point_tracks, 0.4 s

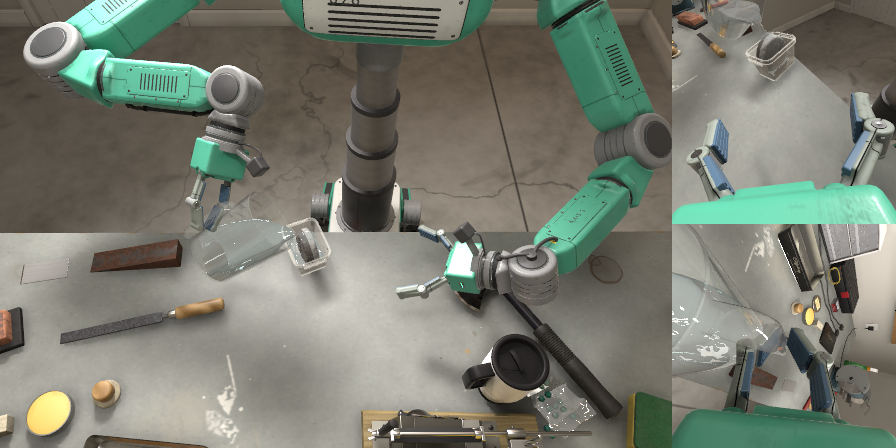R -216 -1 815, -27 95 13, -66 -8 -74, 11. L 133 67 908, -84 -7 53, 38 -78 49, 116. Base. Camera 1794, 0 -54 -84
0: (220.7, 151.5, 0.799)
1: (211.4, 223.4, 0.827)
2: (195.2, 221.9, 0.804)
10: (472.9, 267.0, 0.844)
11: (418.7, 229.9, 0.941)
12: (396.1, 291.1, 0.874)
base: (0.000, 0.000, 0.000)

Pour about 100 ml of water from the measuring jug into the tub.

0: (222.5, 149.7, 0.798)
1: (209.8, 221.5, 0.820)
2: (199.4, 220.4, 0.805)
10: (473.0, 267.0, 0.844)
11: (418.7, 229.9, 0.941)
12: (396.2, 291.0, 0.874)
